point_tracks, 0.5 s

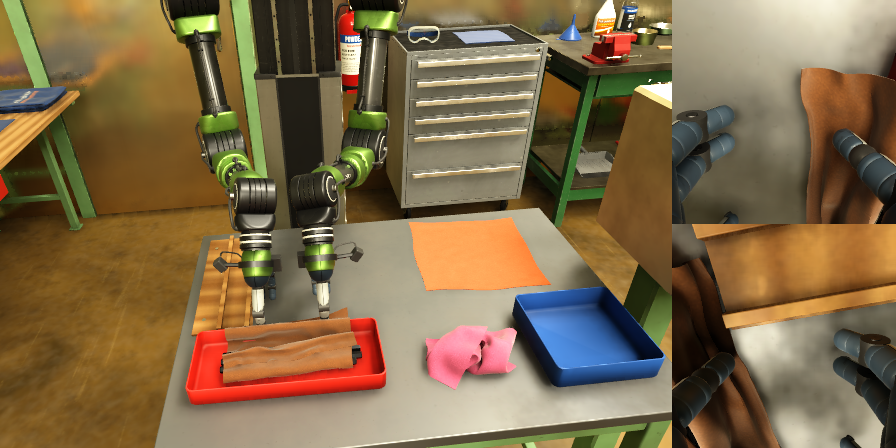R -145 173 1012, 4 83 56, -2 -56 83, 75, tips 0 -47 146, 12 45 147, -12 45 147. L -27 162 1019, 4 83 56, 9 55 -83, 74, tips 0 46 145, 12 -45 146, -12 -45 146. Base. Camera 1560, -4 -84 -54
0: (256.2, 261.5, 0.945)
1: (261.1, 324.7, 0.972)
2: (265.8, 292.2, 1.051)
3: (0.000, -0.047, 0.146)
4: (0.012, 0.045, 0.147)
5: (-0.012, 0.045, 0.147)
10: (318.6, 255.8, 0.952)
11: (323.6, 318.5, 0.980)
12: (320.4, 287.2, 1.058)
13: (0.000, 0.046, 0.145)
14: (0.012, -0.045, 0.146)
15: (-0.012, -0.045, 0.146)
base: (0.000, 0.000, 0.000)

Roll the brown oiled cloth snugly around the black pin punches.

0: (256.7, 265.0, 0.946)
1: (261.8, 326.7, 0.977)
2: (266.2, 295.6, 1.051)
3: (0.000, -0.044, 0.146)
4: (0.012, 0.043, 0.147)
5: (-0.012, 0.044, 0.147)
10: (318.8, 258.9, 0.954)
11: (323.9, 320.7, 0.984)
12: (320.6, 289.5, 1.060)
13: (0.000, 0.045, 0.145)
14: (0.012, -0.044, 0.146)
15: (-0.012, -0.044, 0.146)
